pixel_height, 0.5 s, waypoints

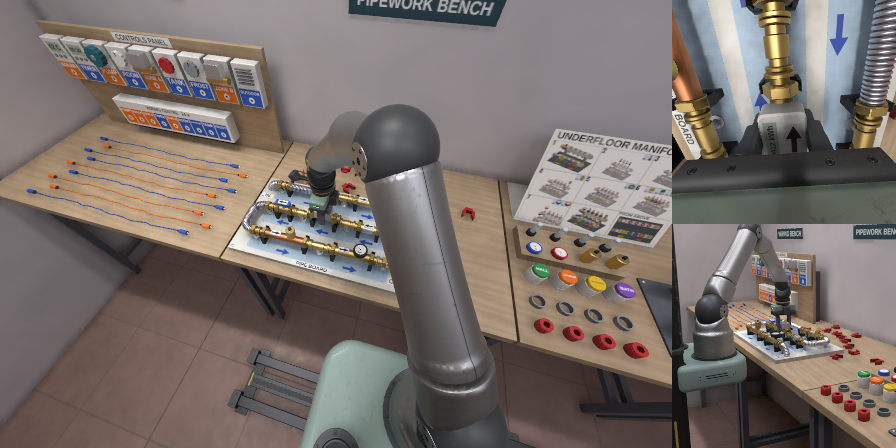R -38 640 504, 1 100 0, 28 0 96, 42. Base. Camera 709, 0 81 59, 100 0 0

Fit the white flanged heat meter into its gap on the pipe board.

R323217055500500500490 B500499500
